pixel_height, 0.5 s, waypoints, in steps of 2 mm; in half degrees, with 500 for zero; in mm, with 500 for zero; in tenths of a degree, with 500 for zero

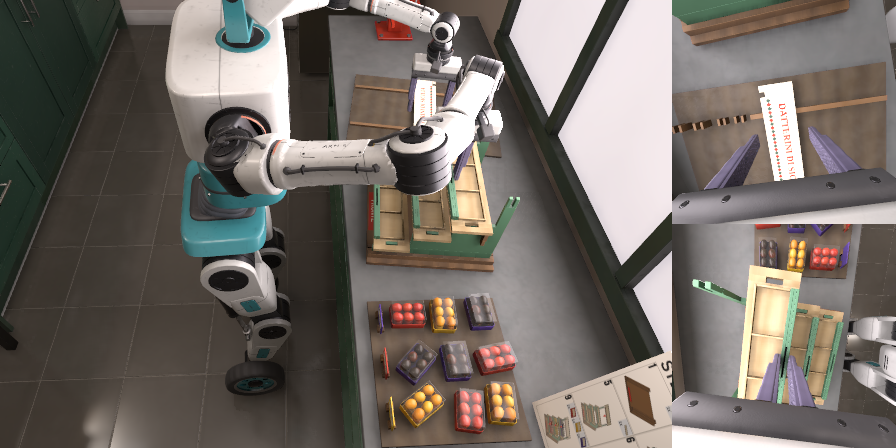R 289 787 763, -1 100 0, -100 -1 5, 14. L 307 926 1166, 0 100 0, -99 0 11, 90. Base. Camera 1816, 3 79 61, 100 -4 0

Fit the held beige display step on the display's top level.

R454164511500500499486 L427106444500500499500 B500500500
